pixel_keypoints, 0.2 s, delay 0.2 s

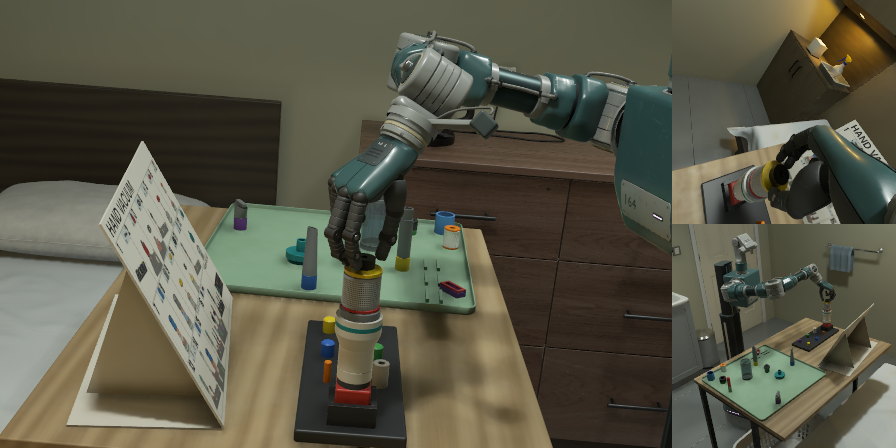R 38 35 1135, -7 95 31, -76 15 -63, 33, tips 15 23 125, 23 71 126, 6 71 126, -10 41 63, -21 38 57. Base. Camera 615, 7 -95 -31

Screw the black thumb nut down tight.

R536398502529533506527553495t500499500i500500500m500500500r500500503l500500502
